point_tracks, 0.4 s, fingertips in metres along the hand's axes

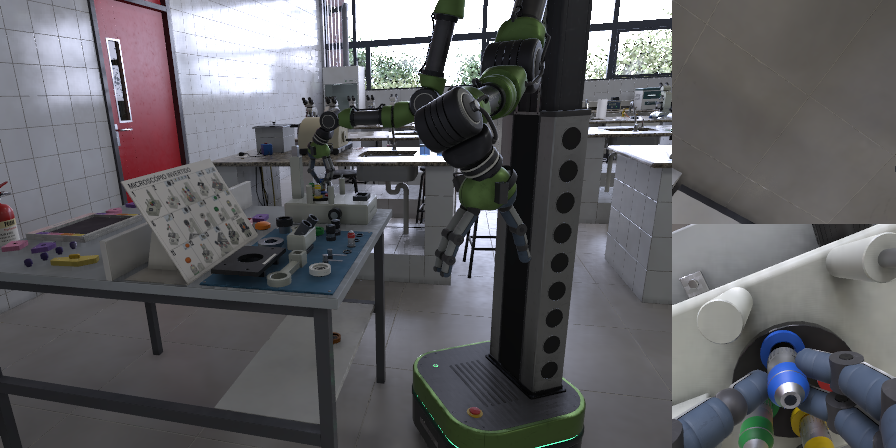R -54 -167 1746, 10 97 23, 86 3 -51, 12, tips 0 -15 145, 12 15 146, -12 13 146. L 240 58 734, 4 96 27, 97 -11 23, 126, tips 0 75 145, 12 -74 147, -12 -74 147. Base. Camera 438, -4 -96 -27
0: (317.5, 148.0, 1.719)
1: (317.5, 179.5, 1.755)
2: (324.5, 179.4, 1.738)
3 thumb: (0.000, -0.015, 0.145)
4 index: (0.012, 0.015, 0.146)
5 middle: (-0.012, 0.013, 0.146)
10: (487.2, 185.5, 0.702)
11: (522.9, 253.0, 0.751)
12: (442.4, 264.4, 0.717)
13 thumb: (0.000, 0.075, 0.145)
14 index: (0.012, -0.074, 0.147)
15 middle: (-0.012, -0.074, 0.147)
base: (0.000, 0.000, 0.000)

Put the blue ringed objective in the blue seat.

0: (317.6, 150.8, 1.722)
1: (318.9, 182.2, 1.754)
2: (323.3, 182.1, 1.744)
3 thumb: (0.000, -0.004, 0.141)
4 index: (0.012, 0.005, 0.142)
5 middle: (-0.012, 0.003, 0.143)
10: (487.1, 185.6, 0.702)
11: (522.9, 253.1, 0.751)
12: (442.4, 264.5, 0.717)
